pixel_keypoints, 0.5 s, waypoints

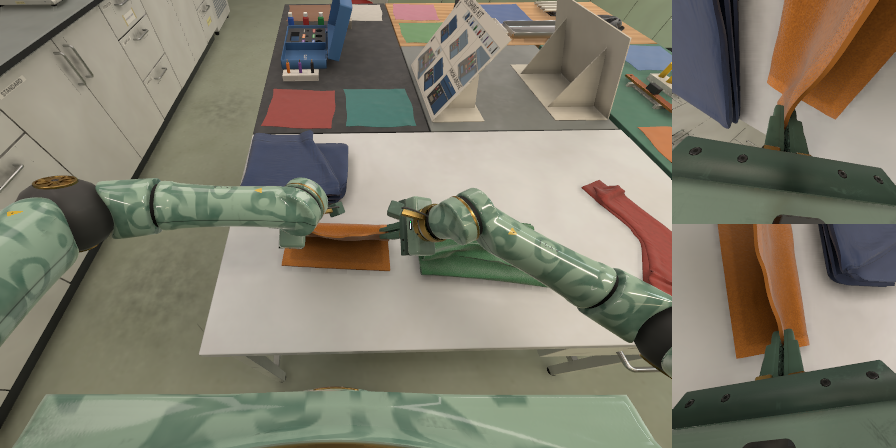R 114 21 618, -46 16 87, -1 -98 17, 3. L -111 8 628, -26 17 95, 0 98 -18, 3. Base. Head 0 55. Camera 1413, 0 -57 -82

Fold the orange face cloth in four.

R588538514548543514548532509 L458526516451531517452522513 B500500500 E500499
